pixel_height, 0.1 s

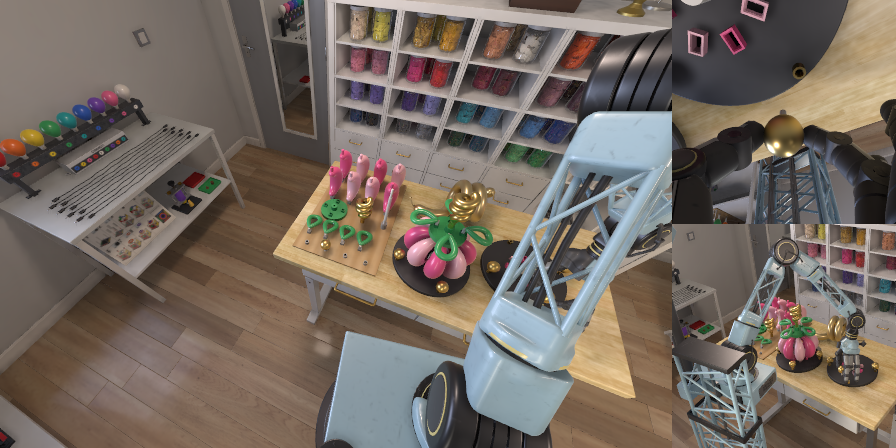R 639 737 294, -20 96 -21, 61 -5 -79, 32, tips 0 -29 175, 30 96 176, 0 26 177, -30 96 176. Base. Camera 849, 0 79 61, 100 0 0

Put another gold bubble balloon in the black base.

R553295093501500499485t500512497i500500500m500482494r500500500 B500500500
